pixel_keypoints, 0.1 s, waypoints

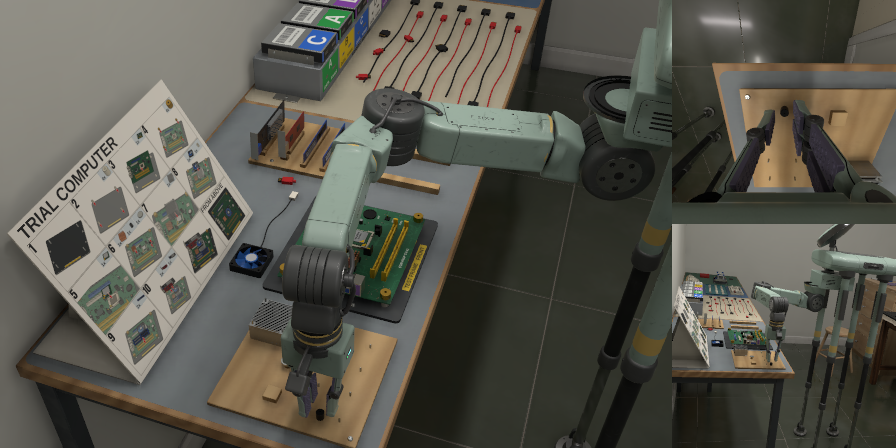R -22 247 1081, 1 76 66, -94 -22 26, 23. Base. Camera 936, -1 -76 -65

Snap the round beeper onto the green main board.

R481688509498776509470763509 B500500500
